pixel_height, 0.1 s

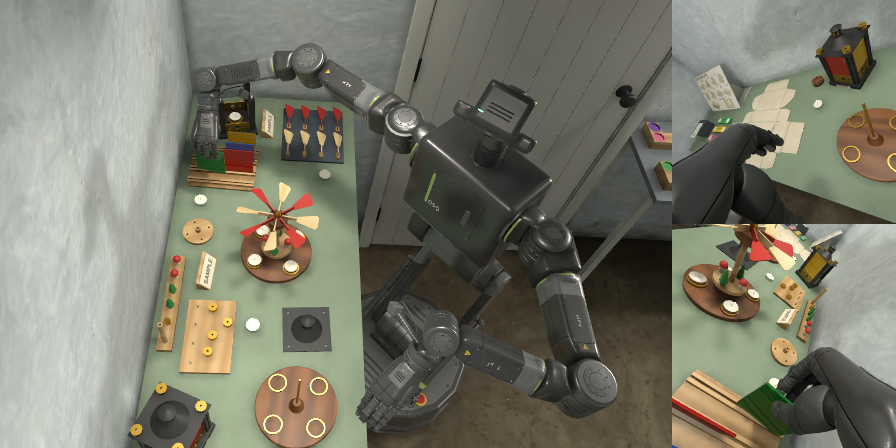R -232 1382 1211, 0 100 0, -3 0 -100, 0, tips 16 41 124, 21 55 125, 4 54 125, -12 52 122, -27 51 109. L 221 1235 432, 0 100 0, 74 0 67, 96, tips 15 12 123, 21 -106 124, 4 -106 125, -13 -107 122, -28 -104 102. Base. Camera 1521, 8 81 57, 99 -10 0

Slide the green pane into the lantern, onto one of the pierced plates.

R212139186500501500500t500513496i499492497m500497499r500498499l500500499 L380395286500500500500 B500500500
